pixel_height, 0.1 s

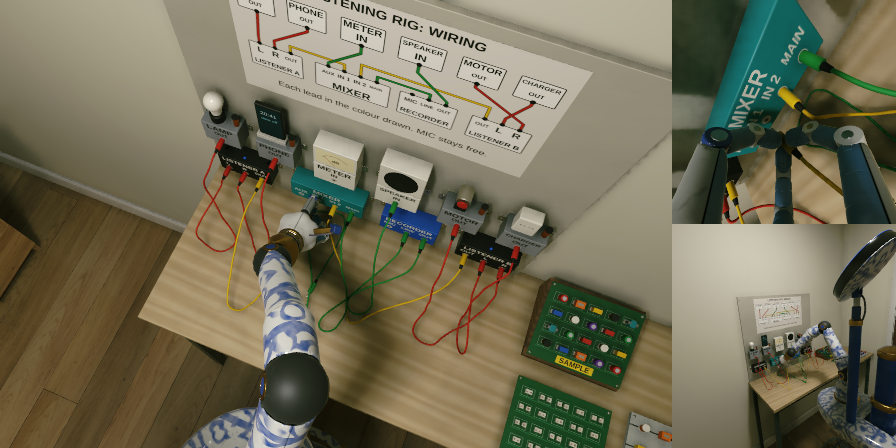R -38 1175 504, 27 67 69, -25 75 -62, 8, tips 0 -11 131, 11 4 132, -12 6 132. Base. Camera 1282, 1 93 38, 100 -1 0

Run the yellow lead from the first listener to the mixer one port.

R313211102506498497492t500500501i482499486m515495488
